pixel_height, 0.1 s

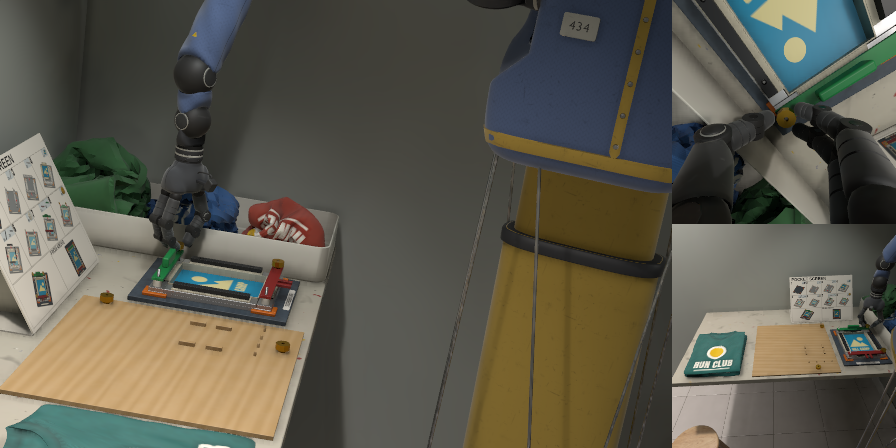R -233 728 2196, 0 100 0, -68 0 -73, 24, tips 0 -24 177, 15 22 178, -15 22 178. Camera 803, 4 28 96, 99 -15 0

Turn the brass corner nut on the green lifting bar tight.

R178238075500449500500t500500500i500499500m500500500
